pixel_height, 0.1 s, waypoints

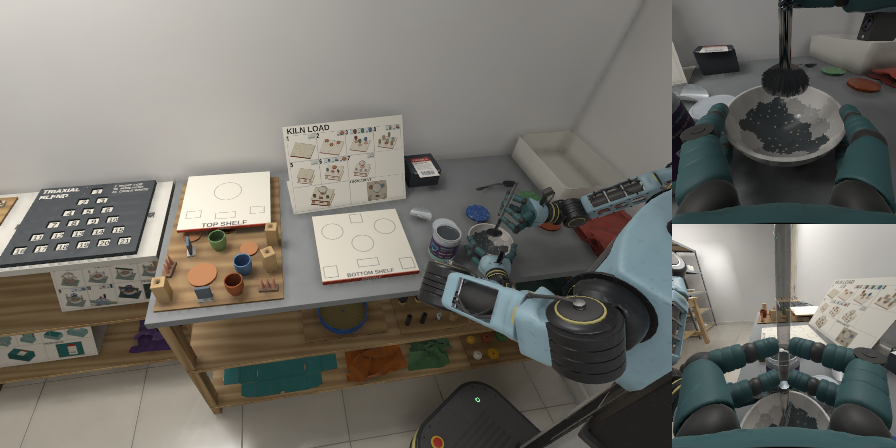R 488 736 776, -100 -1 -1, -1 0 100, 5, tips 19 -10 108, 19 10 108, -19 10 108, -19 -10 108. L 499 867 752, 22 21 95, 97 0 -22, 112, tips 19 66 131, 19 -66 131, -19 -66 131, -19 66 131. Base. Camera 918, 1 72 70, 100 -2 0

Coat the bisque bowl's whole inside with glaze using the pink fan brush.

R497211183500500500495t500505497i500491493m500492494r500508494 L489247049499500500500t498500500i500500499m500499500r500501500
